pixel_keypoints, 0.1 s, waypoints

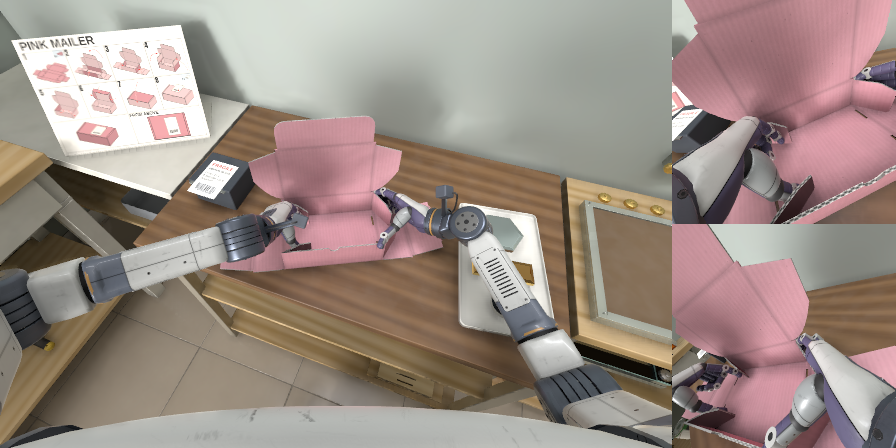R 79 -10 744, -90 34 27, -6 -71 70, 96, tips 15 -36 106, 21 130 107, 4 131 108, -12 131 104, -31 125 83. L -85 21 752, 37 46 81, 7 85 -52, 45, tips 14 -6 125, 15 -88 127, 6 -43 72, -10 -40 64, -21 -39 58. Base. Head 0 55. Camera 657, 0 -58 -81

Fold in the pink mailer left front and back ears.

R581468504535522505529470503t490504502i500499501m500499500r500500500l500500500 L441474502467532499466493504t502502500i500498500m500500497r500500496l501499497 B500500500 E498500
